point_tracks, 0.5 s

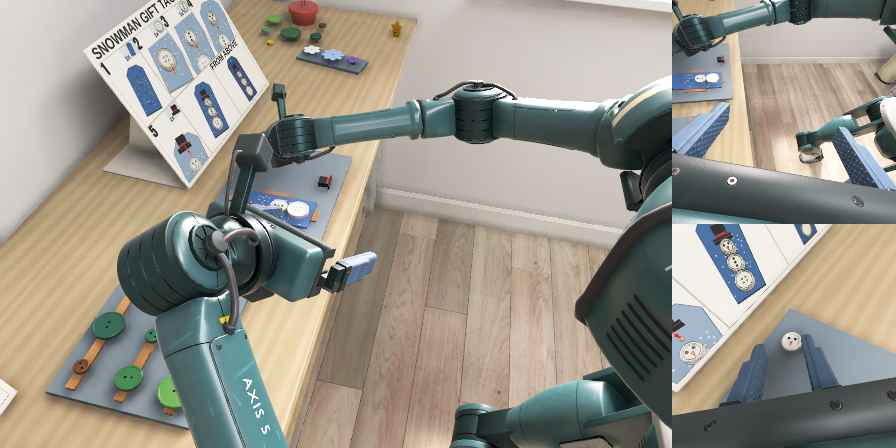R -148 -155 1101, -40 -6 91, 88 -32 36, 37. L -20 15 578, 44 -7 89, 83 41 -38, 110. Base. Camera 707, 3 -72 -69
0: (279.2, 140.0, 0.991)
1: (247.1, 148.7, 1.091)
2: (273.6, 141.1, 1.112)
10: (248.1, 249.9, 0.471)
11: (368.7, 264.6, 0.554)
12: (266.6, 212.4, 0.603)
base: (0.000, 0.000, 0.000)

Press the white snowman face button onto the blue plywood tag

0: (261.9, 134.8, 1.012)
1: (242.6, 139.3, 1.123)
2: (270.4, 135.8, 1.135)
10: (248.0, 250.0, 0.471)
11: (368.7, 264.6, 0.554)
12: (266.6, 212.5, 0.603)
